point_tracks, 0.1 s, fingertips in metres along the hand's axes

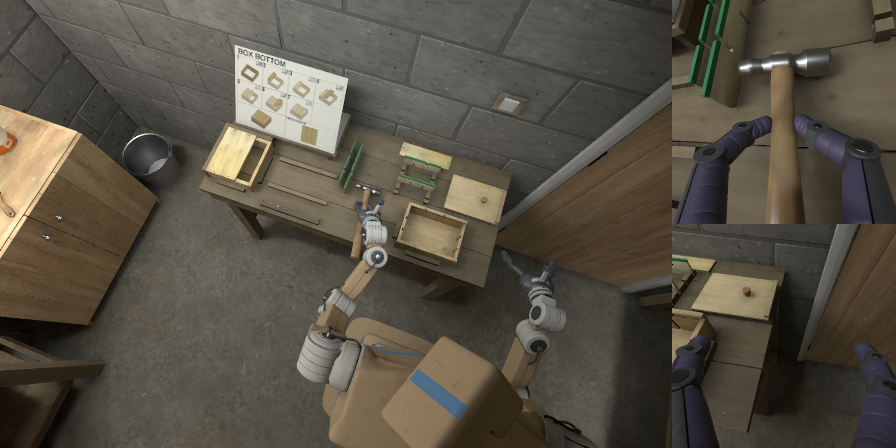R 607 112 1200, 19 -58 79, 98 21 -8, 126, tips 0 -75 146, 0 73 146. L 110 -68 1432, -7 -45 89, 91 33 24, 15, tips 0 16 145, 0 -16 146. Base. Camera 1385, -1 -31 -95
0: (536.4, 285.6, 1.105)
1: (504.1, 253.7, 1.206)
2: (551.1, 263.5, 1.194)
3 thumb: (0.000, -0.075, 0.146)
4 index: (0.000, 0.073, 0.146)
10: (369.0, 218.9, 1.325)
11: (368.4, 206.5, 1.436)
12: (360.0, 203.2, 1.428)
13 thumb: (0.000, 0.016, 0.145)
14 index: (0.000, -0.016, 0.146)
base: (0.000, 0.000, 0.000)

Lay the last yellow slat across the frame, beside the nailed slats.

0: (536.4, 285.6, 1.105)
1: (504.1, 253.7, 1.206)
2: (551.1, 263.6, 1.194)
4 index: (0.000, 0.074, 0.146)
10: (371.7, 220.2, 1.323)
11: (366.6, 205.5, 1.429)
12: (362.1, 203.3, 1.422)
13 thumb: (0.000, -0.010, 0.131)
14 index: (0.000, 0.022, 0.123)
